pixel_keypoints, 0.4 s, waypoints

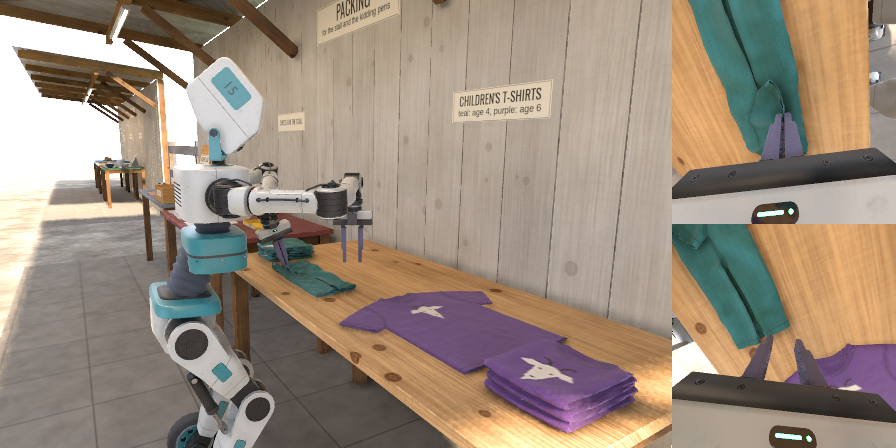R 55 117 1559, 1 98 17, 100 0 -4, 40. L -196 157 1783, 28 90 32, -87 38 -32, 3. Base. Camera 506, 0 -98 -18

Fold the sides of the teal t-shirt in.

L440521502449563504453560502 B500500500
